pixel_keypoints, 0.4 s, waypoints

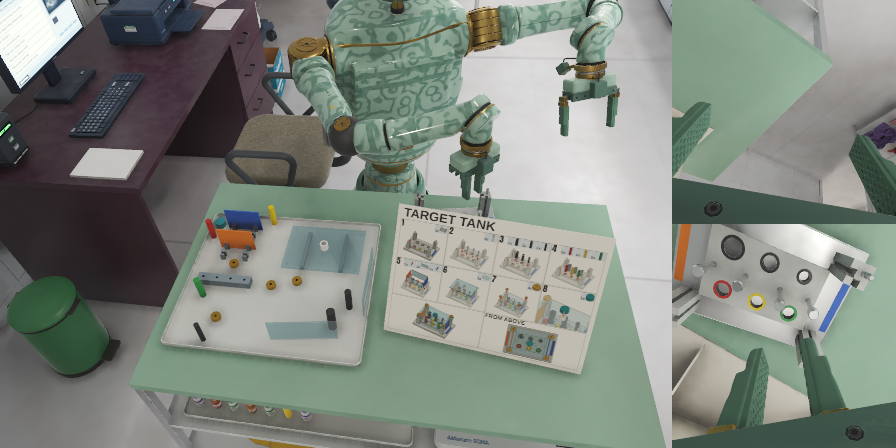R 324 -79 1254, 12 72 68, 84 -44 32, 27. L 614 -239 1288, 15 90 41, 97 -21 9, 110. Base. Camera 1056, -8 -68 -73

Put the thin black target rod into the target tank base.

R570418478566488473583478469 L751279500773346500724361500
